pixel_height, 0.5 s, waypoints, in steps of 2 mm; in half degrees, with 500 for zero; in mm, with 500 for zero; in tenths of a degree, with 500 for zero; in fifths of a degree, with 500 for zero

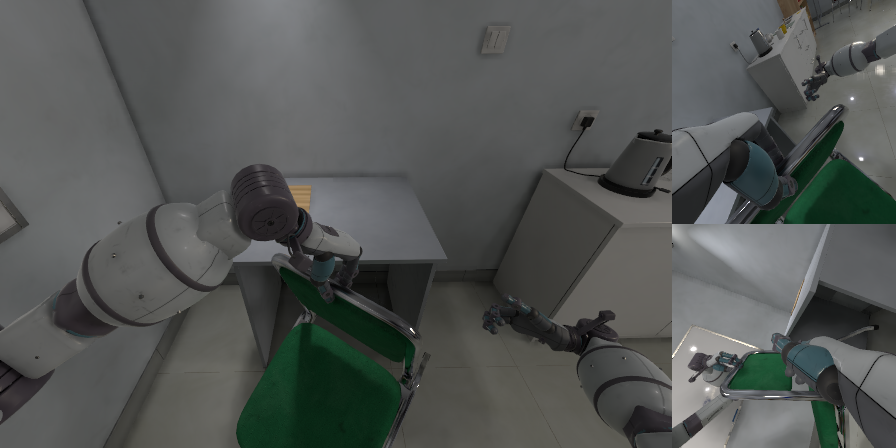R 423 612 382, -78 -22 -59, -62 10 78, 0, tips 83 117 98, 33 100 129, 7 105 137. L -5 431 378, -5 100 -4, -81 -6 -59, 9, tips 27 -45 153, 24 -76 155, 7 -72 154. Base. Head 0 35. Camera 1347, 0 58 81, 100 0 0

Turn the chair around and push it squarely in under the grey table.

R514339369t500500500i500500500m500500500 L333282466500528500491t499465483i505529488m500511494 B500500500 E498502
